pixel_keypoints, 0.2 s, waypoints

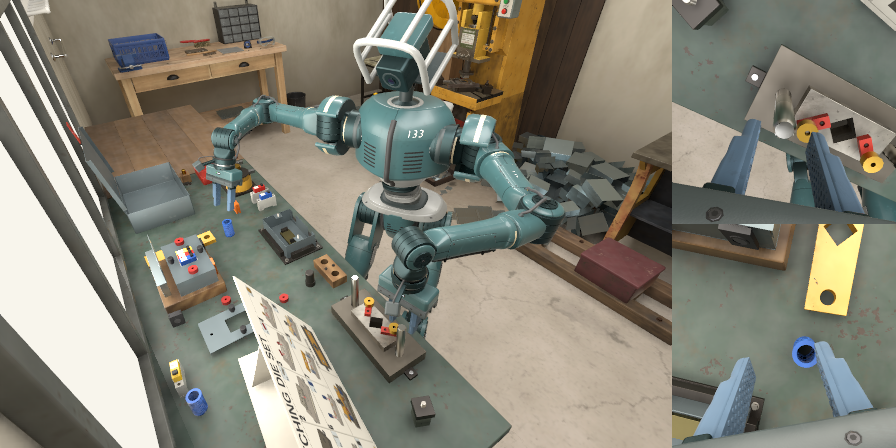R -358 -63 1168, -13 92 38, -85 -30 44, 50. L 143 206 775, 3 79 62, -74 -39 54, 38. Base. Camera 788, -3 -79 -61

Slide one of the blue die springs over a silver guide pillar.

R386425516394483515378474513 L581560483563612482587634481 B500500500
